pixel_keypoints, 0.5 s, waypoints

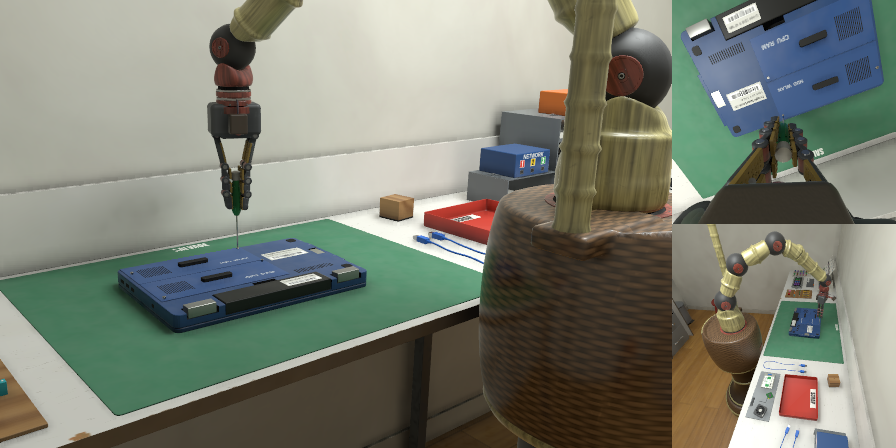R -190 -49 1331, -2 96 26, -95 7 -31, 13. Base. Camera 448, 2 -96 -27

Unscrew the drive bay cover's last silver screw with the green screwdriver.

R398365499404458501396461498 B500500500
